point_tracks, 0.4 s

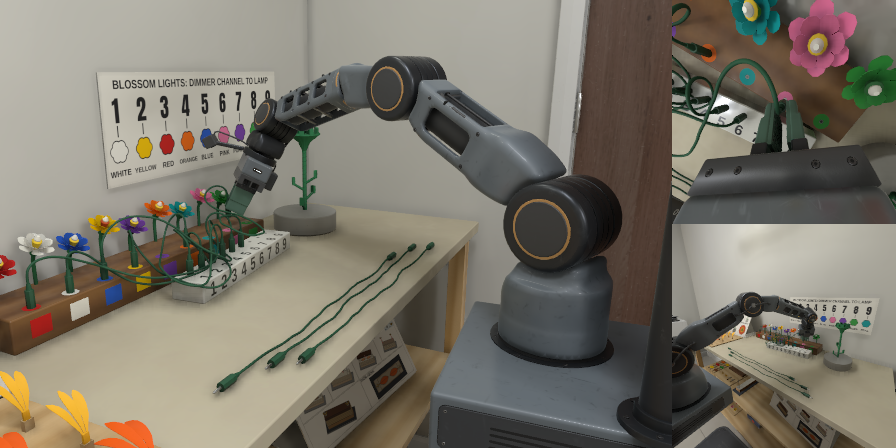R -201 -37 1182, -45 89 11, -24 -24 94, 10. Base. Camera 366, 0 -97 -25
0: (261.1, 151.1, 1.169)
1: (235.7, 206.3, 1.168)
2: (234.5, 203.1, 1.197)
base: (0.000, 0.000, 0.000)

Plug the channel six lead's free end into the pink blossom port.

0: (261.0, 153.5, 1.170)
1: (235.6, 208.2, 1.174)
2: (234.8, 206.1, 1.193)
